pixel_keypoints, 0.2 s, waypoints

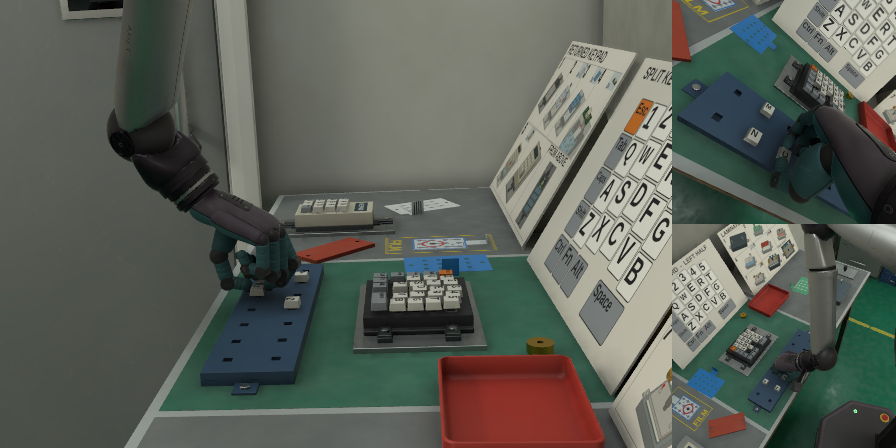R -93 84 1030, 7 97 24, 100 -5 -9, 5, tips 18 33 107, 18 61 108, 6 43 74, -10 41 66, -22 39 59. Base. Camera 341, -5 -97 -24

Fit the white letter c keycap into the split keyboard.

R413457500414603500430602500t500501498i501497498m500500499r500500499l501500499 B500500500
